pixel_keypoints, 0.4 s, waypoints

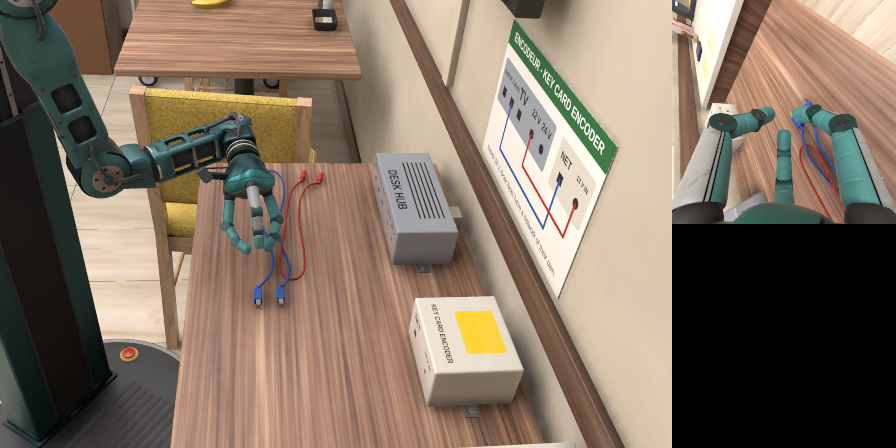R -138 34 1143, 17 97 -20, -22 24 95, 26, tips 0 -21 153, 18 10 152, -18 10 152. Base. Camera 855, 7 -78 -62

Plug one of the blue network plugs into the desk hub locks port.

R412470516423563514420570518t500500500i500500500m500500500 B500500500
